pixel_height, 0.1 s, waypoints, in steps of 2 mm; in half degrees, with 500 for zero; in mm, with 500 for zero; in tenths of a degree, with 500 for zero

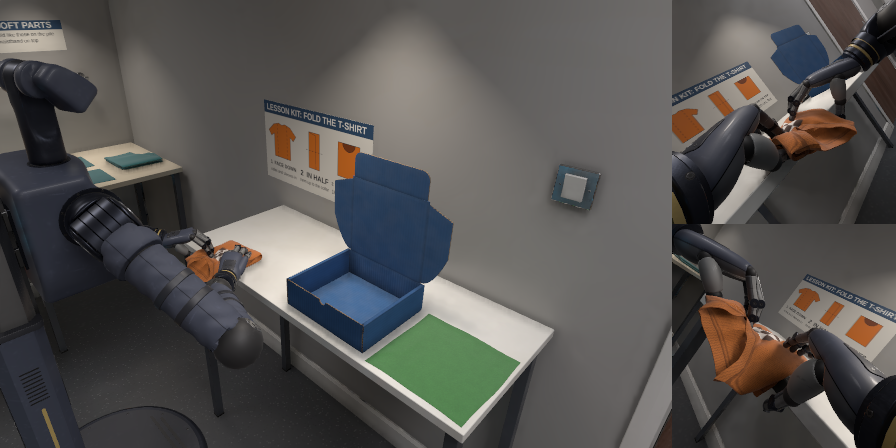R -294 729 1154, 4 72 69, 3 -69 72, 91, tips 15 -6 124, 21 100 125, 4 100 125, -13 100 122, -28 98 105. L -390 712 1203, 69 72 4, -72 69 -4, 6, tips 14 -37 124, 16 -59 126, 4 -57 126, -13 -52 122, -27 -51 109. Base. Camera 1549, 1 44 90, 100 -1 0

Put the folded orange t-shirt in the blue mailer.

R234269410500499500500t500499500i500500500m500500500r500499500l500501500 L206257417499501501495t505466483i504521491m500511494r501505498l500500500 B499500500
